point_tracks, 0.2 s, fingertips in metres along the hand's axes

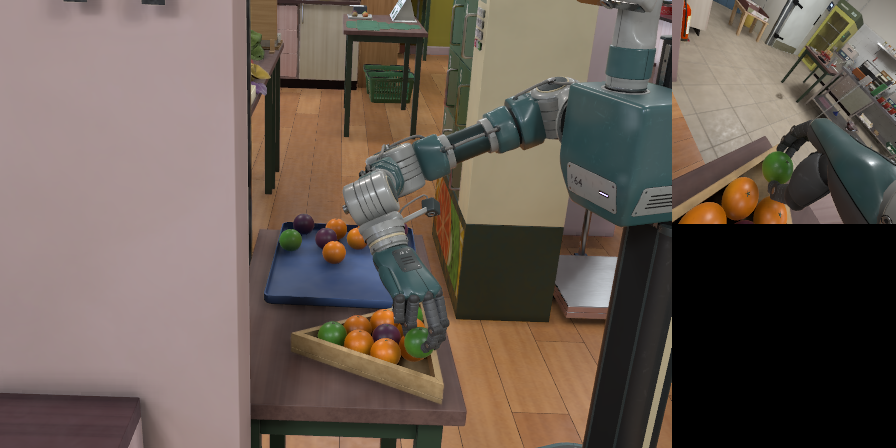R 126 169 1134, 4 96 28, 50 23 -84, 38, tips 15 19 124, 24 73 125, 7 73 125, -10 43 56, -22 42 51. Camera 1419, 3 -93 -37
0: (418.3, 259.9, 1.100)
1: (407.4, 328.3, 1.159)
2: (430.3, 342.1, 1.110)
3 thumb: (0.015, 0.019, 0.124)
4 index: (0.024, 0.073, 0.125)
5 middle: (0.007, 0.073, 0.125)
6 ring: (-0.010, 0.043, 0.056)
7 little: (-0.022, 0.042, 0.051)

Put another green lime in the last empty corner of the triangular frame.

0: (417.7, 263.6, 1.103)
1: (409.5, 333.6, 1.155)
2: (426.5, 343.9, 1.118)
3 thumb: (0.016, 0.029, 0.123)
4 index: (0.023, 0.068, 0.124)
5 middle: (0.006, 0.067, 0.124)
6 ring: (-0.011, 0.044, 0.055)
